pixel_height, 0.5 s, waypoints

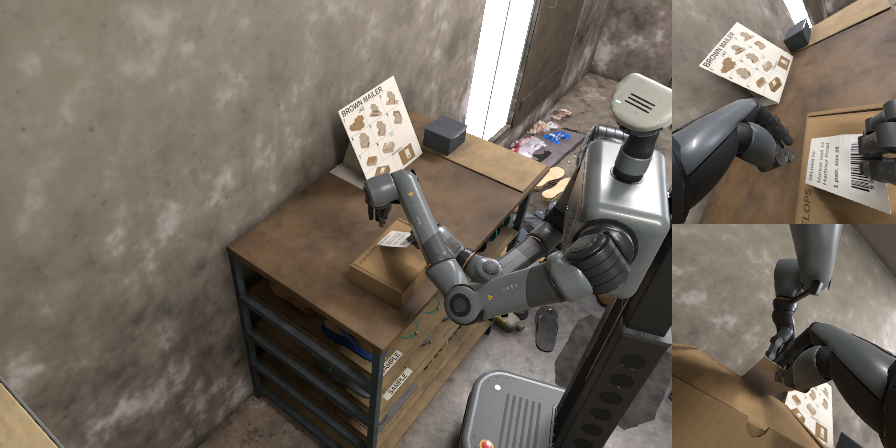R 212 1122 1144, -68 46 57, -37 -89 28, 0, tips 17 41 123, 24 54 124, 6 54 124, -13 51 121. L 127 1112 1218, 0 100 0, -4 0 -100, 5, tips 17 -36 124, 24 -57 125, 6 -57 124, -14 -58 121. Base. Camera 1249, 0 68 73, 100 0 0

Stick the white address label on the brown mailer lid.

R414245106486500481501t501508497i500495497m500497499r500500500 L393232108t500500500i500500500m500500500r500500500 B500500500
